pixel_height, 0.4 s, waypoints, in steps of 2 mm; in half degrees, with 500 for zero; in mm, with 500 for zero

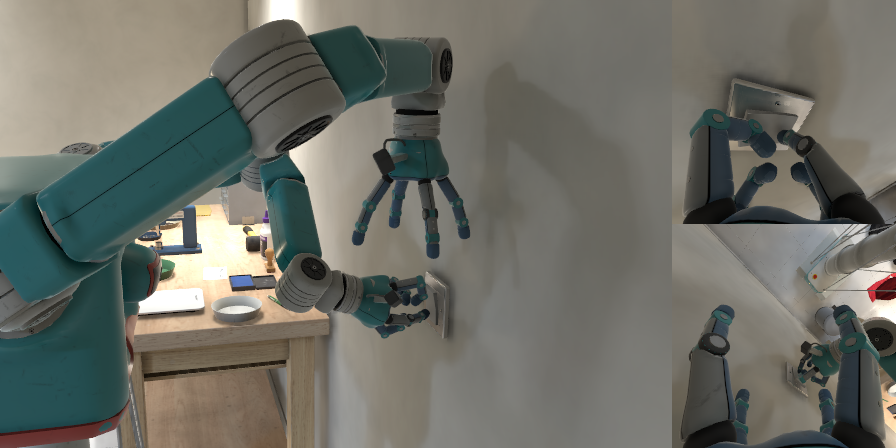R 101 227 843, 0 100 0, -24 0 97, 126, tips 0 -73 123, 72 0 123, 0 72 123, -72 0 123. L 143 406 1015, 89 34 31, 16 40 -90, 5, tips 0 -1 123, 19 0 91, 0 -19 91, -19 0 91. Camera 1585, 0 25 97, 100 -1 0

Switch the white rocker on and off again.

R411233679 L411303598500499500501t500501501i500500501m500500500r500500501
